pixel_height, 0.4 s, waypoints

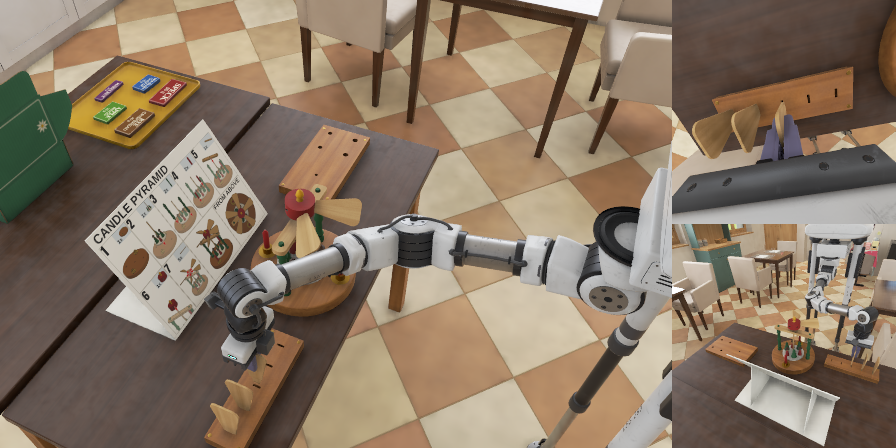R -158 1034 590, -2 100 -1, 41 1 91, 3. Base. Camera 1146, 0 73 68, 100 0 0

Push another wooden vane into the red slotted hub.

R280284220472496537497 B500500500
